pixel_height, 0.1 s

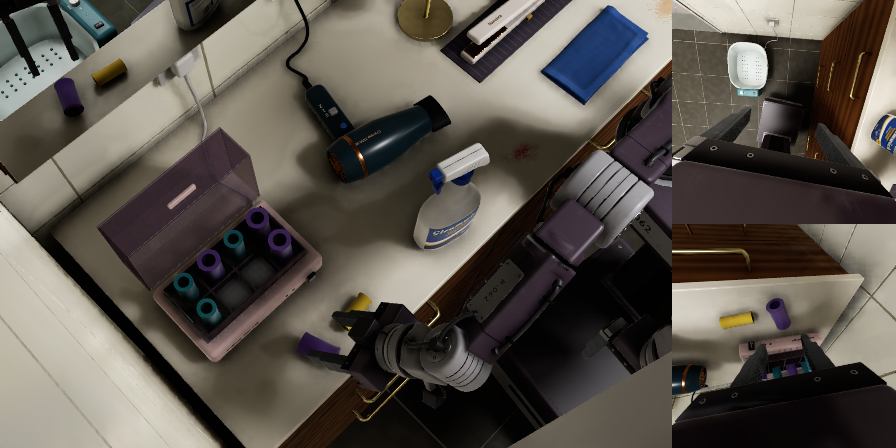R -4 1127 287, -58 76 29, -52 -8 -85, 58. L 377 1018 194, 0 100 0, -58 0 82, 110. Camera 1232, 0 92 38, 100 0 0

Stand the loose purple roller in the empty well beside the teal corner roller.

R328341100510490503500 L623386214500500500500
